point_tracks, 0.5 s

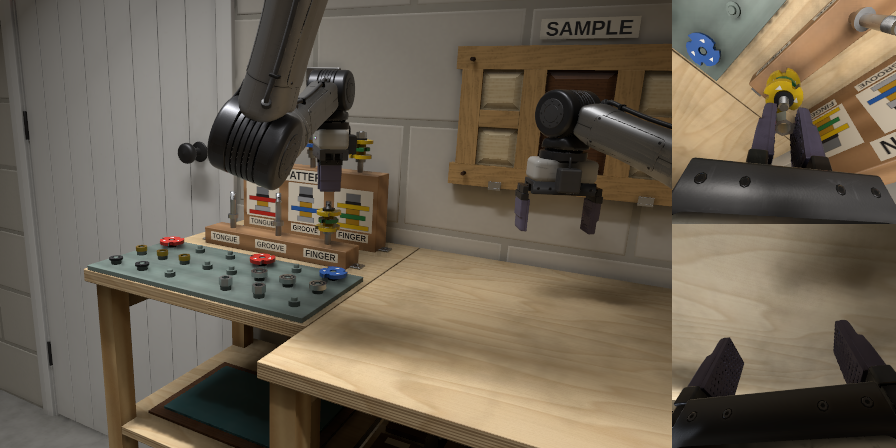R 352 -1 880, -3 97 24, 100 5 -7, 94. L -13 -76 1035, -3 97 24, -17 -24 96, 18. Base. Camera 325, 3 -97 -24
0: (563.0, 147.4, 0.852)
1: (517.4, 220.4, 0.884)
2: (589.9, 223.7, 0.876)
10: (329.5, 118.7, 1.006)
11: (326.5, 181.4, 1.053)
12: (329.7, 184.7, 1.016)
base: (0.000, 0.000, 0.000)

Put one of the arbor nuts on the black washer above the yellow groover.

0: (563.0, 147.3, 0.852)
1: (517.5, 220.4, 0.884)
2: (589.9, 223.7, 0.876)
10: (329.2, 129.1, 1.010)
11: (326.6, 191.5, 1.053)
12: (329.1, 194.4, 1.024)
